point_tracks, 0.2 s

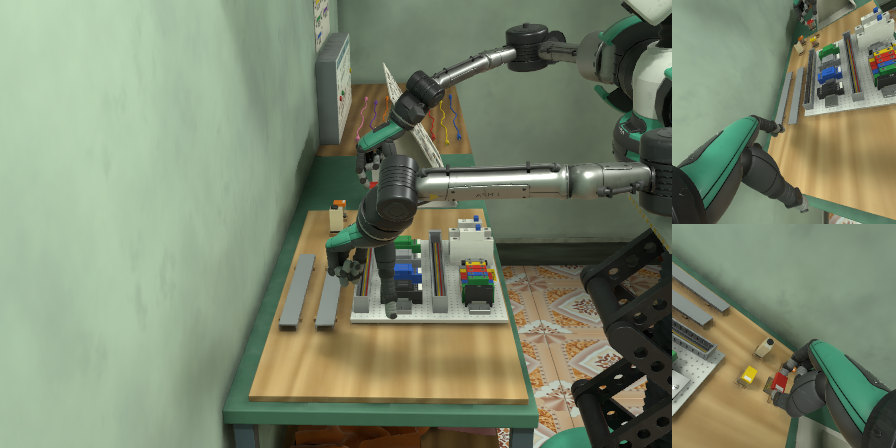R 85 -88 1670, 4 93 38, -100 0 9, 11, tips 16 28 124, 16 64 125, 7 44 67, -10 40 59, -21 39 53. L 48 99 1118, 4 92 39, 47 32 -82, 96, tips 15 12 123, 24 -104 125, 6 -106 125, -10 -40 66, -21 -39 60. Base. Camera 664, -5 -93 -38
0: (373.6, 126.7, 1.625)
1: (382.0, 181.4, 1.669)
2: (367.5, 181.6, 1.672)
3: (0.016, 0.028, 0.124)
4: (0.016, 0.064, 0.125)
5: (0.007, 0.044, 0.067)
6: (-0.010, 0.040, 0.059)
7: (-0.021, 0.039, 0.053)
10: (366.3, 214.2, 1.072)
11: (389.7, 309.1, 1.071)
12: (348.9, 276.7, 1.166)
13: (0.015, 0.012, 0.123)
14: (0.024, -0.104, 0.125)
15: (0.006, -0.106, 0.125)
16: (-0.010, -0.040, 0.066)
17: (-0.021, -0.039, 0.060)
base: (0.000, 0.000, 0.000)

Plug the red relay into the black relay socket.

0: (376.5, 132.9, 1.571)
1: (382.5, 189.4, 1.615)
2: (372.8, 189.4, 1.617)
3: (0.017, 0.048, 0.117)
4: (0.019, 0.045, 0.118)
5: (0.007, 0.044, 0.065)
6: (-0.010, 0.041, 0.057)
7: (-0.021, 0.040, 0.052)
10: (365.9, 214.3, 1.072)
11: (389.4, 309.2, 1.071)
12: (348.6, 276.8, 1.166)
14: (0.024, -0.106, 0.124)
15: (0.006, -0.107, 0.125)
16: (-0.010, -0.040, 0.065)
